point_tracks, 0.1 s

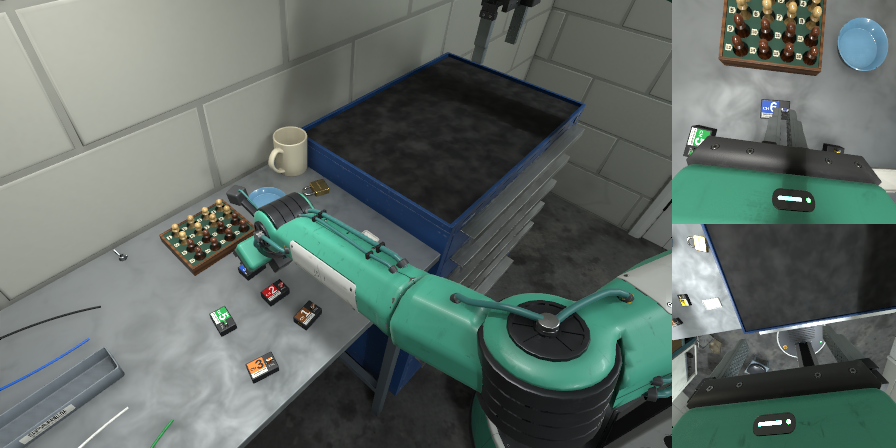R 290 -323 740, -2 69 72, 70 -50 51, 110. L -145 66 777, -35 33 88, 75 -47 47, 10. Camera 1545, 3 -69 -72
0: (518.4, -31.5, 0.654)
1: (476.5, 54.9, 0.708)
2: (512.6, 34.5, 0.773)
10: (272.2, 239.1, 0.672)
11: (265.1, 253.7, 0.784)
12: (252.0, 261.6, 0.770)

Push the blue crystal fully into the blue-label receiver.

0: (518.5, -31.4, 0.654)
1: (476.5, 54.9, 0.707)
2: (512.6, 34.6, 0.773)
10: (271.7, 241.2, 0.673)
11: (264.5, 255.5, 0.785)
12: (253.0, 262.3, 0.773)
